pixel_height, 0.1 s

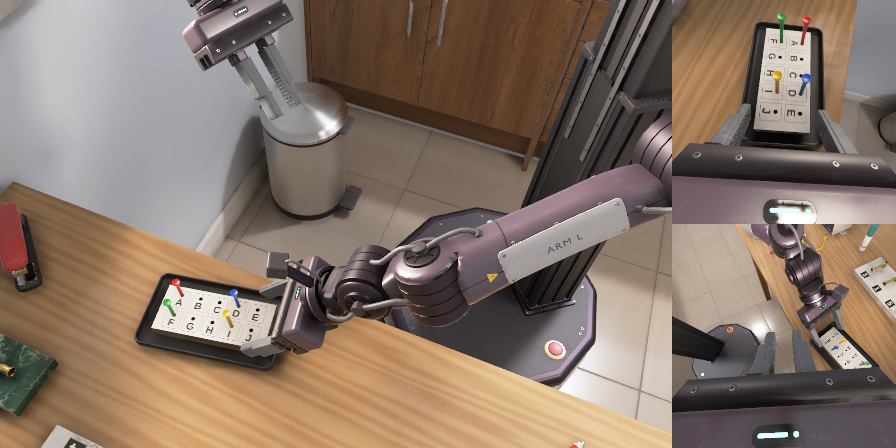R -64 488 533, 48 72 -51, -72 0 -69, 19. L -103 743 384, -68 72 15, 21 0 98, 78. Camera 782, 0 81 59, 100 0 0

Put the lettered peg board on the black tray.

R281101294 L266308074500500500500
